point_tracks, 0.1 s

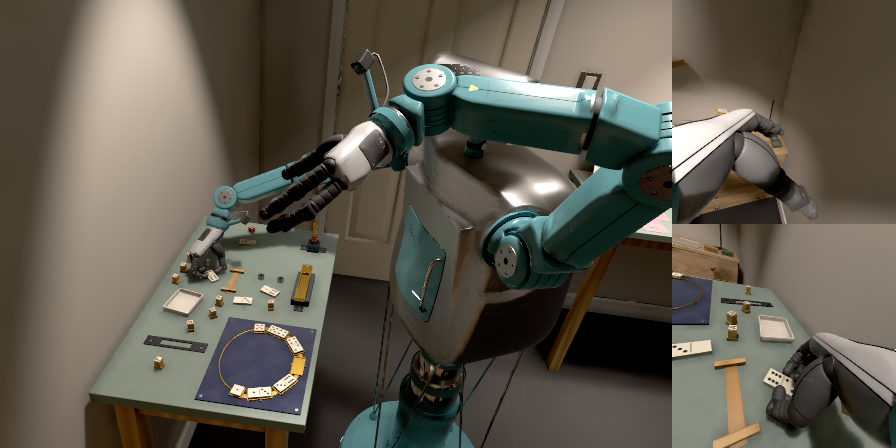R -344 148 1342, 17 96 24, -76 28 -59, 10, tips 17 28 107, 18 63 108, 6 44 73. L -64 -38 584, -86 41 31, 8 -50 86, 96, tips 15 12 123, 21 -106 124, 4 -106 125. Base. Camera 863, 9 -85 -52
0: (200.1, 235.5, 1.314)
1: (215.3, 274.9, 1.351)
2: (205.3, 278.7, 1.334)
3: (0.017, 0.028, 0.107)
4: (0.018, 0.063, 0.108)
5: (0.006, 0.044, 0.073)
10: (369.6, 146.1, 0.546)
11: (289.1, 171.9, 0.634)
12: (272.1, 214.8, 0.534)
13: (0.015, 0.012, 0.123)
14: (0.021, -0.106, 0.124)
15: (0.004, -0.106, 0.125)
base: (0.000, 0.000, 0.000)

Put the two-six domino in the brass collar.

0: (200.2, 235.6, 1.314)
1: (213.6, 275.6, 1.348)
2: (207.0, 278.1, 1.337)
3: (0.018, 0.032, 0.105)
4: (0.019, 0.058, 0.106)
5: (0.007, 0.044, 0.070)
